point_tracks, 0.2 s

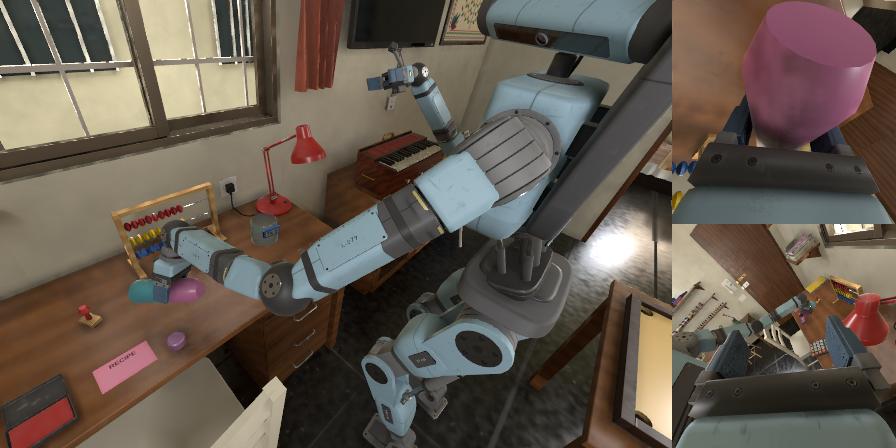R 146 -468 976, -81 34 -47, -54 -13 83, 94. L -463 187 836, -26 93 26, -9 24 -97, 65. Camera 813, 10 -80 -59
0: (405.8, 75.3, 1.033)
1: (392.2, 74.4, 0.929)
2: (368.9, 83.7, 1.023)
10: (174.0, 251.2, 0.805)
11: (159.0, 297.6, 0.795)
12: (178.1, 283.5, 0.877)

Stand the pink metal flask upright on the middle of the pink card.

0: (405.9, 75.3, 1.033)
1: (392.4, 74.4, 0.929)
2: (369.0, 83.7, 1.024)
10: (170.4, 252.2, 0.800)
11: (153.8, 298.0, 0.787)
12: (173.8, 288.5, 0.857)
